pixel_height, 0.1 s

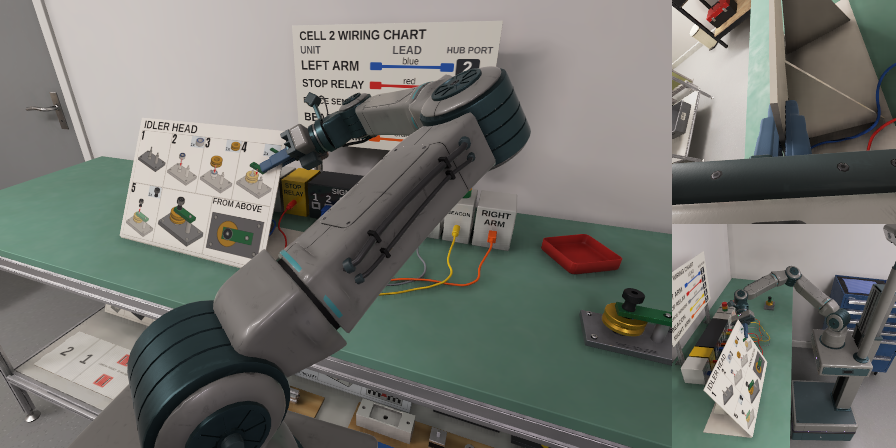R -151 272 797, -88 47 9, 35 50 79, 3. Base. Camera 468, -1 46 89, 100 2 0

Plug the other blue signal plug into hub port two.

R284168196501500500498 B500500500
